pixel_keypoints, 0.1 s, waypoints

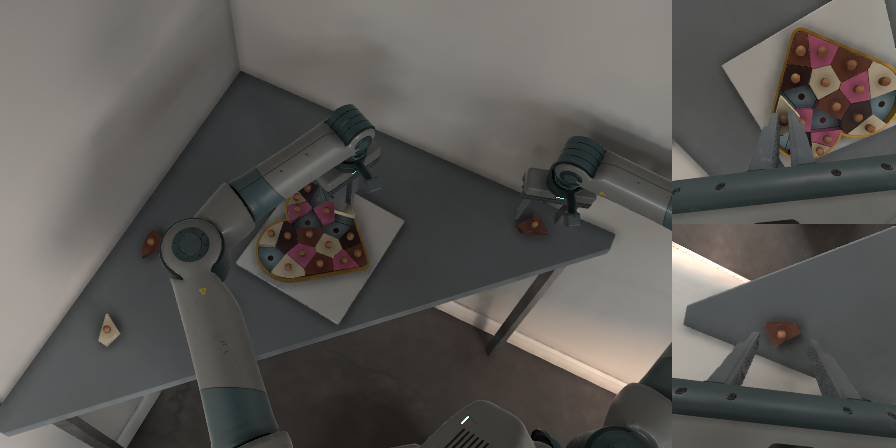R 417 -19 1486, -2 35 94, -99 -16 4, 74. L 17 -47 1472, -3 44 90, -77 56 -30, 13. Base. Camera 1374, 2 -44 -90

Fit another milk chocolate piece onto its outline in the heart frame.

R718451500724490500678480501 L510420501503470502513459501 B500500500
